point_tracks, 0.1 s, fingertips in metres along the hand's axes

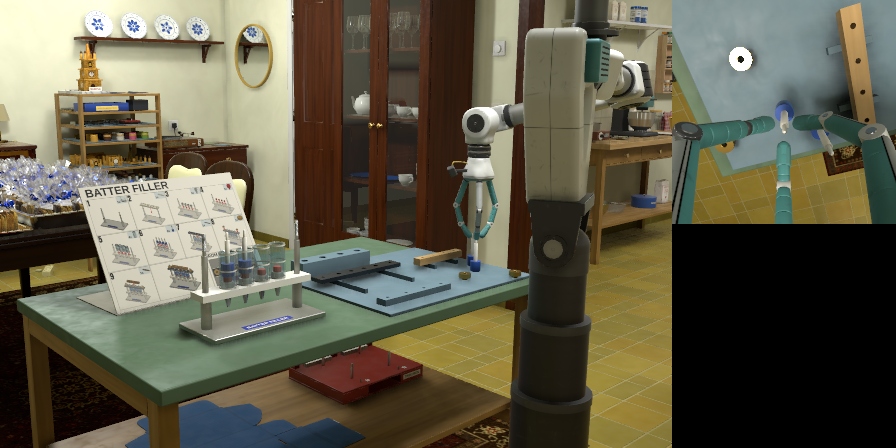R 366 27 1977, 0 98 19, 9 -19 98, 22, tips 0 -18 199, 15 8 200, -15 8 199. Base. Camera 507, 0 -98 -19
0: (476.8, 187.9, 1.954)
1: (475.7, 234.9, 1.956)
2: (474.3, 231.7, 1.997)
3 thumb: (0.000, -0.018, 0.199)
4 index: (0.015, 0.008, 0.200)
5 middle: (-0.015, 0.008, 0.199)
base: (0.000, 0.000, 0.000)

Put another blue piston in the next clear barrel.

0: (476.7, 197.4, 1.960)
1: (475.7, 244.3, 1.962)
2: (474.2, 240.8, 2.003)
5 middle: (-0.014, 0.008, 0.199)
